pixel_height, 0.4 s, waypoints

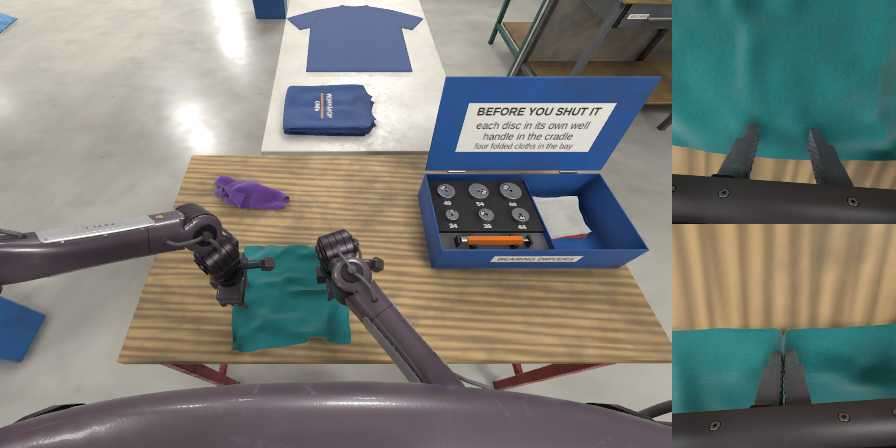R 2 736 294, 0 100 0, 6 0 -100, 2. L -227 733 279, 0 100 0, 6 0 -100, 46. Base. Head 0 56. Camera 749, 0 83 56, 100 0 0

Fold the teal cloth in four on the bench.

R336289012500500500502 L244294009500500500500 B500500500
